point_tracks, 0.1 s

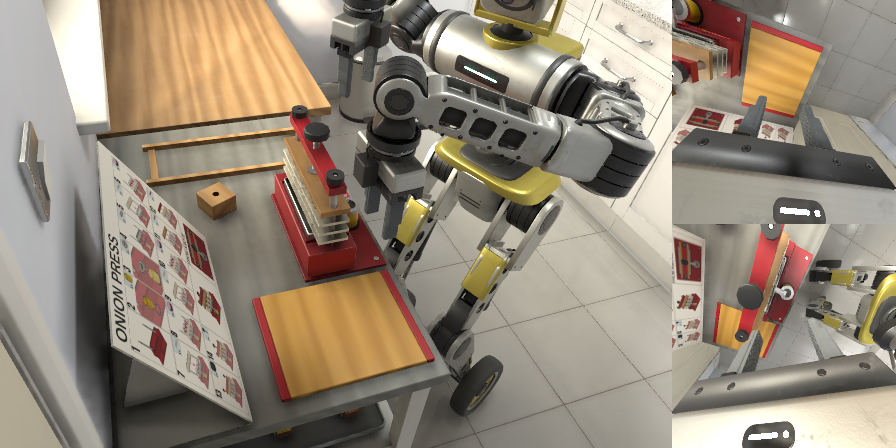R 35 -247 957, -7 74 67, 57 -52 64, 64. L 65 -9 802, -6 74 68, 39 64 -66, 48. Base. Camera 801, 6 -74 -67
0: (362.3, 11.3, 0.877)
1: (341.8, 89.3, 0.931)
2: (368.2, 72.0, 0.984)
10: (390.2, 148.4, 0.721)
11: (390.5, 231.9, 0.780)
12: (369.6, 202.4, 0.825)
base: (0.000, 0.000, 0.000)

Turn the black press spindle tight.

0: (363.6, 10.4, 0.877)
1: (343.4, 88.6, 0.930)
2: (369.3, 71.0, 0.984)
10: (390.1, 148.4, 0.721)
11: (390.4, 232.0, 0.780)
12: (369.6, 202.4, 0.825)
